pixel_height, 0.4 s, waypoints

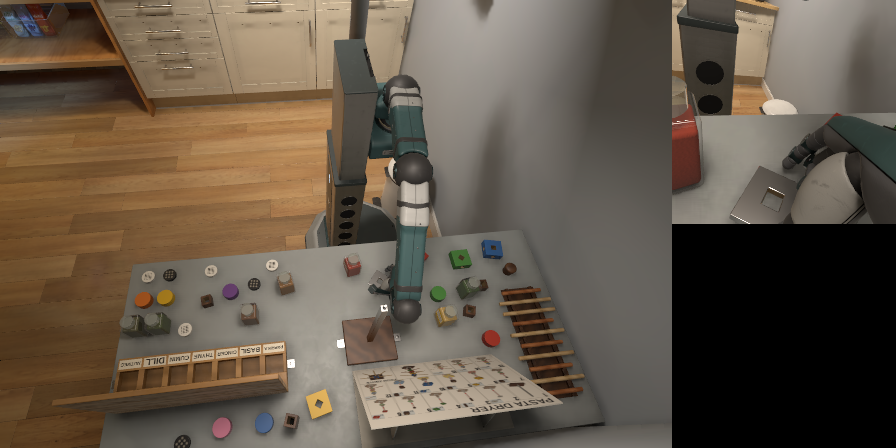R 183 1096 441, -38 89 24, 53 0 85, 50, tips 15 3 125, 15 91 126, 6 44 74. Base. Camera 1115, 3 86 51, 100 -3 0

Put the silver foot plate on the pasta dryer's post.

R380280011500500500499t500502500i500499500m500500500
